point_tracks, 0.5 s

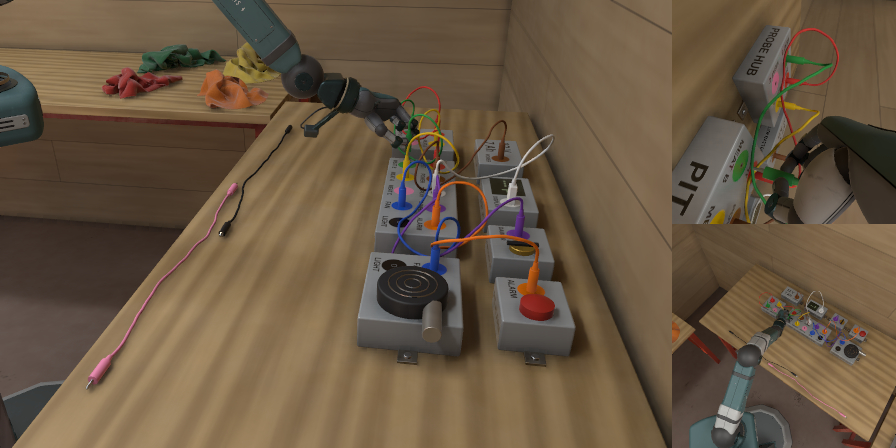R 143 -149 1134, 67 72 -15, 61 -42 67, 0, tips 18 36 106, 18 57 107, 6 45 63. Base. Camera 481, 0 -89 -46
0: (368.1, 97.4, 1.153)
1: (409.4, 144.1, 1.128)
2: (415.1, 140.5, 1.141)
3: (0.018, 0.036, 0.106)
4: (0.018, 0.057, 0.107)
5: (0.006, 0.045, 0.063)
base: (0.000, 0.000, 0.000)

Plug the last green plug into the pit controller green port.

0: (367.9, 105.5, 1.160)
1: (409.0, 152.0, 1.135)
2: (414.6, 148.4, 1.148)
3: (0.018, 0.043, 0.102)
4: (0.019, 0.051, 0.104)
